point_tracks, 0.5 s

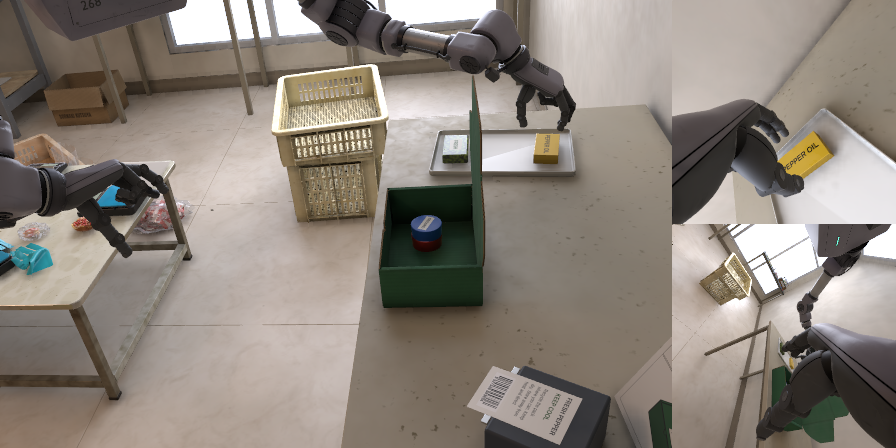R -296 -8 995, 65 57 51, 24 -78 57, 96, tips 15 -13 123, 26 104 125, 5 106 125, -11 40 66, -27 37 60. L 437 -215 1385, 16 75 64, -94 -9 34, 60, tips 15 -9 125, 24 -84 125, 5 -84 126, -11 -40 67, -27 -38 59. Base. Camera 1512, -13 -83 -54
0: (73.4, 169.1, 0.935)
1: (124.1, 248.1, 0.962)
2: (155.5, 188.8, 1.029)
3: (0.015, -0.013, 0.123)
4: (0.026, 0.104, 0.125)
5: (0.005, 0.106, 0.125)
6: (-0.011, 0.040, 0.066)
7: (-0.027, 0.037, 0.060)
10: (543.8, 70.2, 1.307)
11: (522.0, 120.5, 1.398)
12: (561.2, 121.9, 1.371)
13: (0.015, -0.009, 0.125)
14: (0.024, -0.084, 0.125)
15: (0.005, -0.084, 0.126)
16: (-0.011, -0.040, 0.067)
17: (-0.027, -0.038, 0.059)
base: (0.000, 0.000, 0.000)

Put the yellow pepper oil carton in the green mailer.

0: (73.2, 169.2, 0.935)
1: (124.0, 248.1, 0.963)
2: (155.3, 188.7, 1.029)
3: (0.015, -0.012, 0.123)
4: (0.026, 0.105, 0.125)
6: (-0.011, 0.041, 0.066)
7: (-0.027, 0.037, 0.059)
10: (550.7, 70.7, 1.310)
11: (528.8, 121.1, 1.400)
12: (568.0, 121.5, 1.375)
13: (0.015, -0.010, 0.125)
15: (0.005, -0.083, 0.126)
17: (-0.027, -0.038, 0.060)
